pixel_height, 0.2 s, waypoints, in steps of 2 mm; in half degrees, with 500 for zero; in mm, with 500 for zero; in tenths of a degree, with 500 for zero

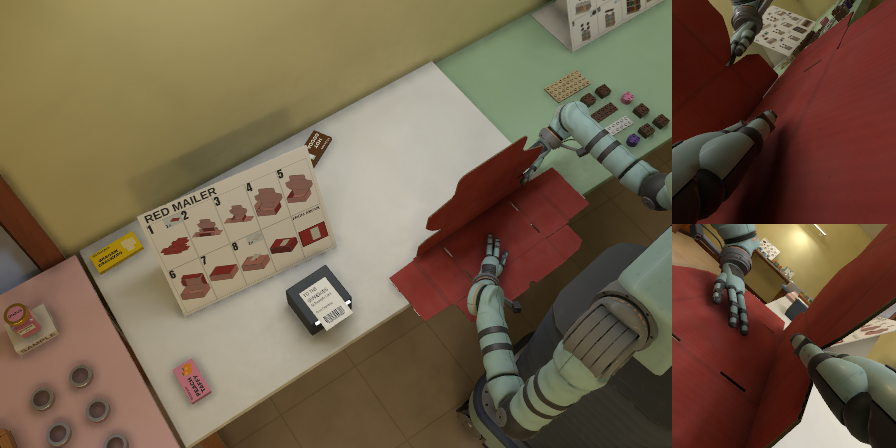R 471 1590 1021, -22 95 -23, -83 -30 -48, 24, tips 47 87 62, 23 119 83, 4 129 86. L 373 1660 782, 11 95 28, -15 30 -94, 26, tips 46 -87 62, 23 -121 80, 4 -132 82. Base. Camera 2404, -1 87 49, 100 1 0

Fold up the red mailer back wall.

R526185402506497503501t500500500i505502497m500499500 L487273367493500501484t501500499i499509509m496521519 B500500500
